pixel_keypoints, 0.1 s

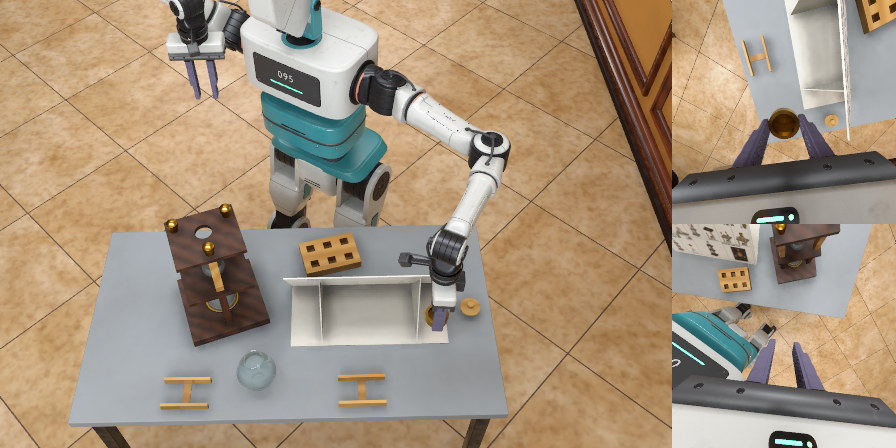R -321 -326 1725, 2 62 79, -100 2 1, 32. L 231 206 1585, 2 62 79, 6 -79 62, 53. Base. Camera 1655, -2 -62 -79

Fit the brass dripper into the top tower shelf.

R362245500381303500360303500 L584588486580615485580650489 B500500500
